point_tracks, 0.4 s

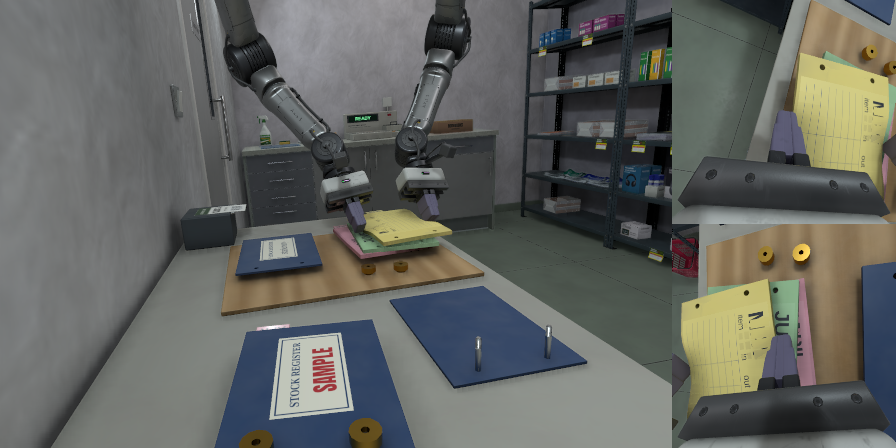R 46 -1 829, 33 86 -38, -94 25 -24, 0. L 200 -20 874, 16 89 -43, -95 3 -30, 0. Base. Camera 1119, -7 -97 -25
0: (337.9, 173.5, 0.874)
1: (362.4, 221.3, 0.831)
2: (353.2, 223.9, 0.826)
10: (415.4, 166.6, 0.926)
11: (425.3, 213.8, 0.871)
12: (433.7, 213.5, 0.877)
base: (0.000, 0.000, 0.000)

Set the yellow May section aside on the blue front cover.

0: (339.1, 162.5, 0.870)
1: (364.2, 209.9, 0.827)
2: (354.9, 212.4, 0.822)
10: (413.5, 155.9, 0.919)
11: (422.9, 202.8, 0.864)
12: (431.6, 202.7, 0.870)
